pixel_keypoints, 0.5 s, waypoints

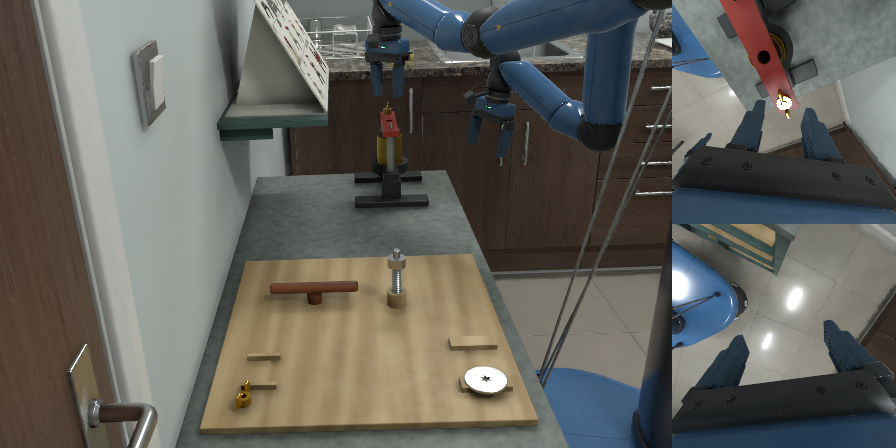R 398 -206 1802, -11 90 42, -57 -40 71, 94. L 123 -317 1628, 3 91 41, -81 -21 54, 46. Base. Camera 1408, -4 -91 -40

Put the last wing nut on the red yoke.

R658316500 L550220499539296499562300499 B499504500
